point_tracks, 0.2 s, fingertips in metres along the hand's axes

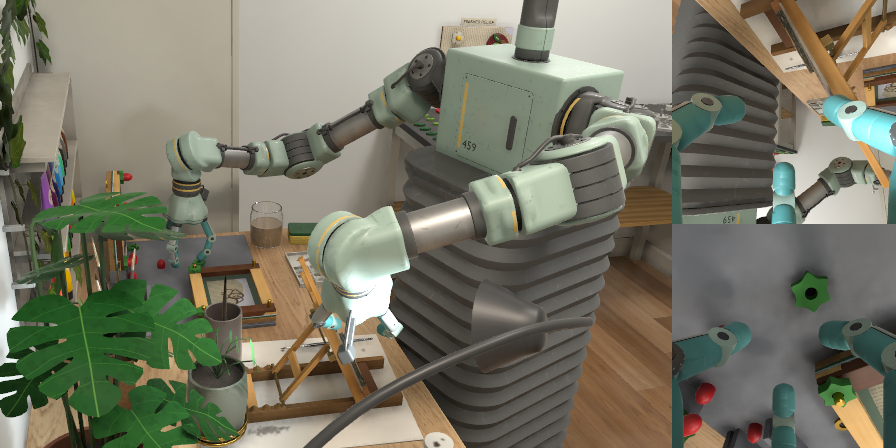R -337 69 1518, -12 91 39, 71 36 -61, 55, tips 0 -34 147, 31 18 146, -31 18 147. L 36 128 995, 9 41 91, -93 37 -8, 61, tips 0 39 147, 33 -19 146, -33 -19 146. Base. Camera 763, 6 -91 -42
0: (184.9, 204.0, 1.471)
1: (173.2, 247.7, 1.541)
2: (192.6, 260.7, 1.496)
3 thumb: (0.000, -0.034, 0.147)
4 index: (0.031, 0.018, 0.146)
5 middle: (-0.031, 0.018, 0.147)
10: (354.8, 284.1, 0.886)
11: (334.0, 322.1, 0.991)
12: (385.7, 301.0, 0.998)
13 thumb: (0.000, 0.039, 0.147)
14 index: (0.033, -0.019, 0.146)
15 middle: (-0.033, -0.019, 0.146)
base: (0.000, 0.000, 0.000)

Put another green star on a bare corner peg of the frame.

0: (188.9, 193.6, 1.469)
1: (180.8, 238.9, 1.537)
2: (194.7, 249.2, 1.498)
3 thumb: (0.000, -0.027, 0.147)
4 index: (0.025, 0.014, 0.146)
5 middle: (-0.025, 0.014, 0.146)
10: (354.9, 284.2, 0.886)
11: (333.9, 322.2, 0.991)
12: (385.8, 301.0, 0.998)
15 middle: (-0.034, -0.020, 0.146)
